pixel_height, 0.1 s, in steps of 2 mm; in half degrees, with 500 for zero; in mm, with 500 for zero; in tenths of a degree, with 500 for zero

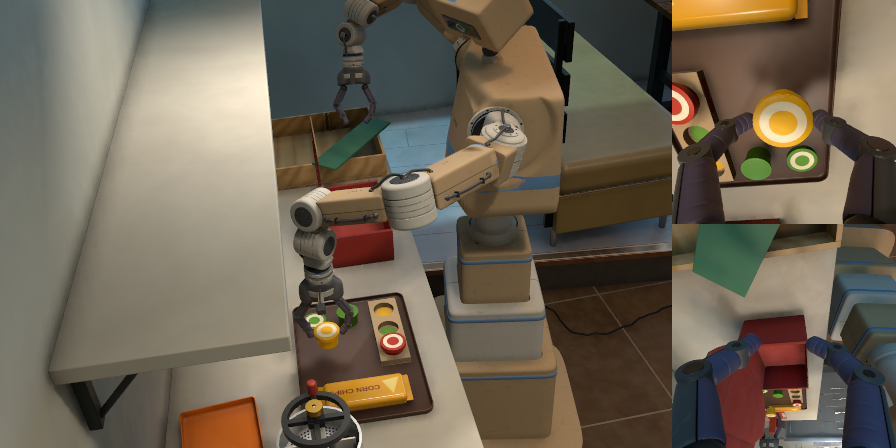R -38 1009 1978, -2 94 -34, 100 0 -6, 42, tips 0 -30 146, 0 29 146. L -128 1134 1245, -1 100 -1, -100 -1 -7, 52, tips 0 34 146, 0 -35 147. Base. Camera 2049, -5 57 82, 100 9 0

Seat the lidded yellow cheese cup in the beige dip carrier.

R355118520500500500501t500500501i500500500 L343313457501494499485t500491499i500514498 B500500500
